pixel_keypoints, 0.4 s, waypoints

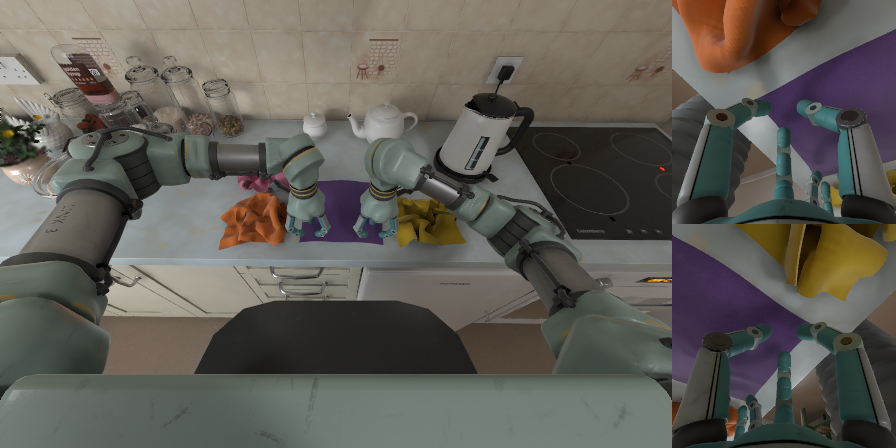R 101 14 662, 0 57 82, -2 82 -57, 35, tips 0 -25 147, 22 13 146, -22 13 146. L -69 11 664, 0 57 82, 2 -82 57, 35, tips 0 26 146, 22 -13 147, -22 -13 147. Base. Head 0 55. Camera 1490, 0 -57 -82

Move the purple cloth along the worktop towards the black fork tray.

R542469517536497517537525511t500500500i500500500m500500500 L469467516474495516473523510t500500500i500500500m500500500 B500500501 E501499
